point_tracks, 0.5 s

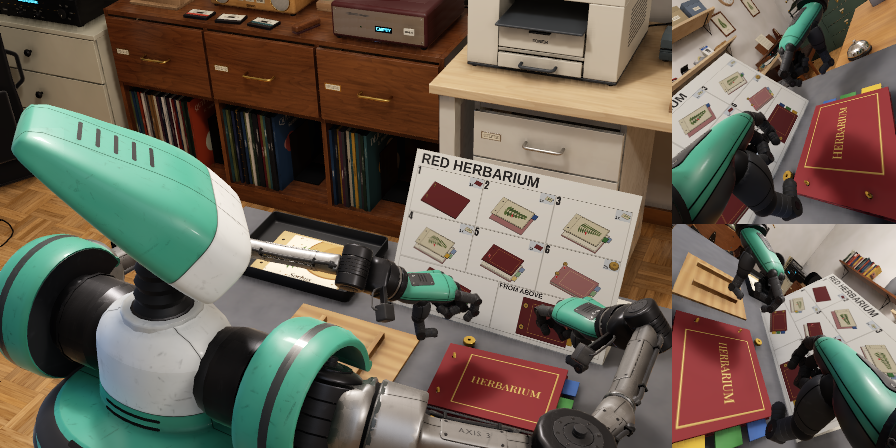R 361 204 1500, -9 64 76, -52 -68 51, 29, tips 16 16 107, 16 78 108, 6 44 75, -10 40 66, -22 39 60. L 198 179 1564, 37 74 57, -91 41 6, 30, tips 16 -16 107, 16 -78 108, 6 -44 74, -10 -40 66, -22 -39 59. Base. Camera 1131, -7 -83 -56
0: (577.2, 306.0, 1.408)
1: (565.5, 359.4, 1.487)
2: (546.0, 336.7, 1.512)
3: (0.016, 0.016, 0.107)
4: (0.016, 0.078, 0.108)
5: (0.006, 0.044, 0.075)
6: (-0.010, 0.040, 0.066)
7: (-0.022, 0.039, 0.060)
10: (429.5, 278.8, 1.495)
11: (437.8, 334.0, 1.565)
12: (464.8, 322.1, 1.562)
13: (0.016, -0.016, 0.107)
14: (0.016, -0.078, 0.108)
15: (0.006, -0.044, 0.074)
16: (-0.010, -0.040, 0.066)
17: (-0.022, -0.039, 0.059)
base: (0.000, 0.000, 0.000)

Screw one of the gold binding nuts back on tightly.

0: (577.2, 305.9, 1.408)
1: (565.4, 359.3, 1.487)
2: (546.1, 336.7, 1.512)
7: (-0.021, 0.039, 0.060)
10: (429.8, 279.0, 1.496)
11: (421.2, 341.6, 1.568)
12: (482.0, 314.9, 1.561)
13: (0.016, 0.011, 0.124)
14: (0.023, -0.103, 0.124)
15: (0.006, -0.103, 0.126)
17: (-0.022, -0.039, 0.060)
